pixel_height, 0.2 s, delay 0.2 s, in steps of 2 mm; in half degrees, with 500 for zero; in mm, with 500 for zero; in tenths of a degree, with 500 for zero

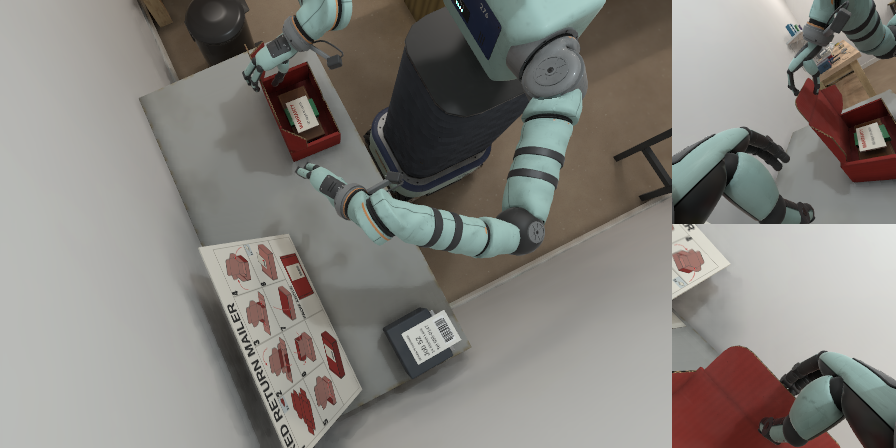R -147 737 433, -31 94 -13, -86 -34 -38, 28, tips 13 18 104, 18 58 105, 3 59 105. L -30 744 225, -17 95 27, 84 29 -47, 49, tips 12 -9 104, 17 -71 106, 3 -70 105. Base. Camera 1772, 0 98 18, 100 0 0

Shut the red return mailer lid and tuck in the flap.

R264083518500500500487t500506500i500492500m500492500 L319179514500500500501t500500500i500500500m500500500 B500500500
